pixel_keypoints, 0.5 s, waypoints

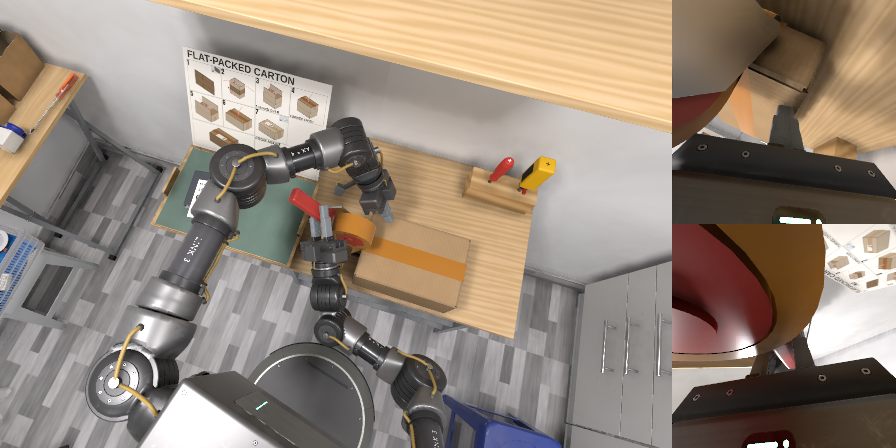R -40 -32 874, -11 -99 -12, -72 0 69, 22. L 138 -18 980, 41 64 66, 30 -77 56, 0. Base. Camera 1046, 1 -33 -94

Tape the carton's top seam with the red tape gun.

R494554491493478496487477478 L536443510552484512549497508 B500500500
